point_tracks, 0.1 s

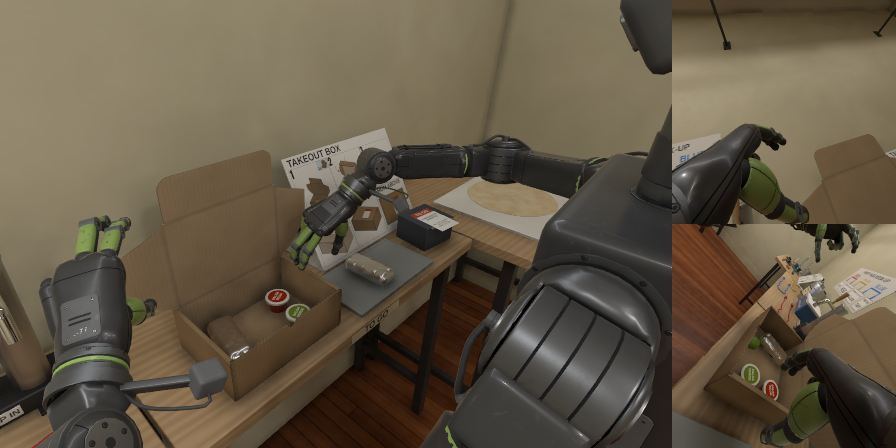R -37 66 845, -26 80 55, -73 21 -65, 83, tips 15 -2 124, 24 96 126, 6 96 125, -10 40 66, -21 39 59. L -243 52 480, -17 -15 97, 28 94 20, 89, tips 15 5 124, 24 -99 125, 6 -99 125, -10 -40 66, -21 -39 60. Base. Camera 1412, 2 -87 -49
0: (332.3, 208.0, 0.780)
1: (335.3, 248.6, 0.879)
2: (298.2, 261.2, 0.812)
3: (0.015, -0.002, 0.124)
4: (0.024, 0.096, 0.126)
5: (0.006, 0.096, 0.125)
6: (-0.010, 0.040, 0.066)
7: (-0.021, 0.039, 0.059)
10: (88.9, 300.4, 0.364)
11: (148.0, 307.2, 0.491)
12: (113.5, 223.5, 0.470)
13: (0.015, 0.005, 0.124)
14: (0.024, -0.099, 0.125)
15: (0.006, -0.099, 0.125)
16: (-0.010, -0.040, 0.066)
17: (-0.021, -0.039, 0.060)
base: (0.000, 0.000, 0.000)

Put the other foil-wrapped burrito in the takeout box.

0: (349.5, 202.1, 0.808)
1: (351.3, 240.6, 0.910)
2: (318.6, 255.5, 0.840)
3: (0.015, -0.002, 0.125)
7: (-0.021, 0.039, 0.060)
10: (89.0, 300.8, 0.364)
11: (147.9, 307.4, 0.491)
12: (113.6, 224.2, 0.470)
14: (0.024, -0.098, 0.125)
15: (0.006, -0.098, 0.125)
16: (-0.010, -0.040, 0.067)
